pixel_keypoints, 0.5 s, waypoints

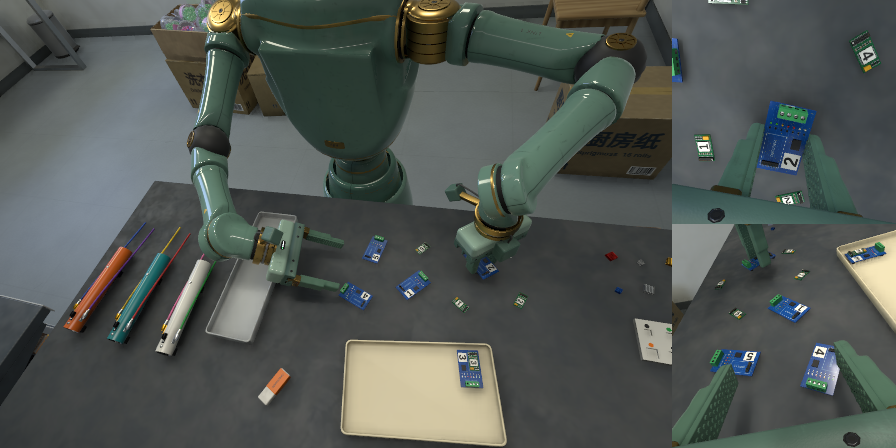R -2 77 686, 95 25 20, -11 83 -55, 82. L 274 70 670, 16 57 80, 90 -42 12, 34. Camera 664, -17 -57 -80

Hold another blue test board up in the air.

R437536498500524499495595499 L618492474604533494600562469
